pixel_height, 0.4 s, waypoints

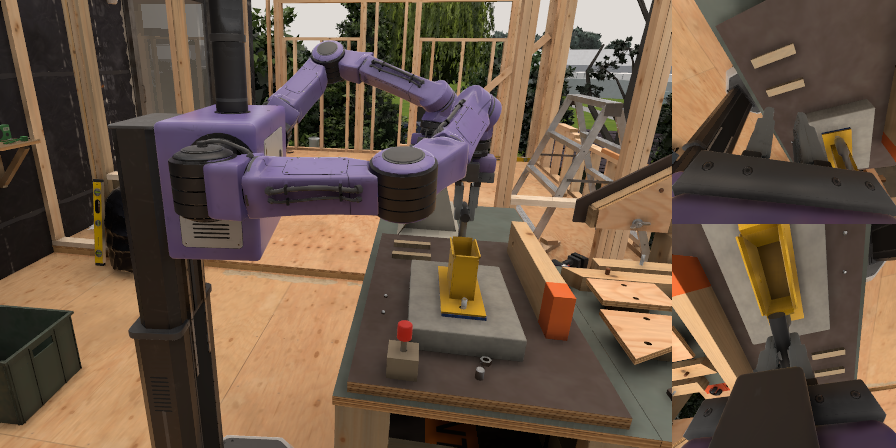R 270 294 891, 0 100 0, -98 0 22, 17. L 229 291 1119, -13 98 -15, 76 0 -65, 27. Base. Camera 504, 0 34 94, 100 -1 0

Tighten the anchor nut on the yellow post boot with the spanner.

R463215204500518500483 L423183213 B500500500
